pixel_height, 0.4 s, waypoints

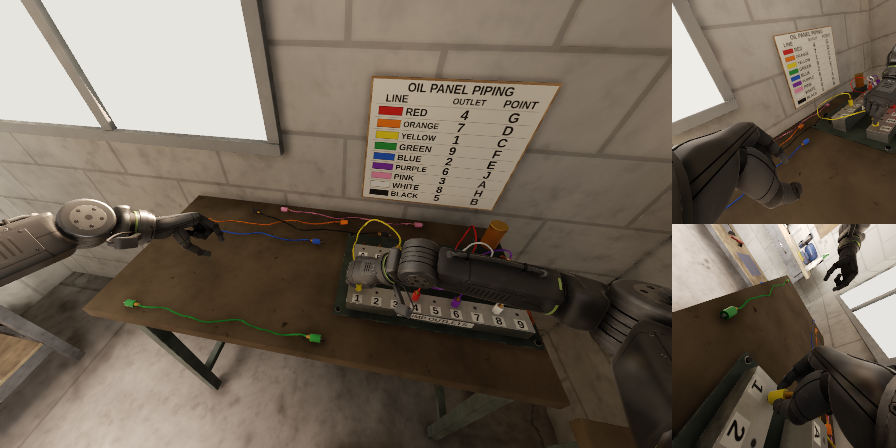R 58 507 338, 3 96 28, -96 -5 27, 2, tips 9 30 103, 13 51 105, 5 38 52, -8 37 47, -18 36 42. L -271 395 368, 47 88 -1, -46 23 -86, 17, tips 13 -19 105, 13 -60 105, 5 -36 62, -8 -34 55, -18 -33 50. Base. Head 0 42. Camera 572, 0 67 74, 100 0 0

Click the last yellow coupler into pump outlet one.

R360289049499500499498t508531483i507468483m500500500r500499501l500500500 L212244177t499500500i500500500m500499499r500500499l500500500 B500500500
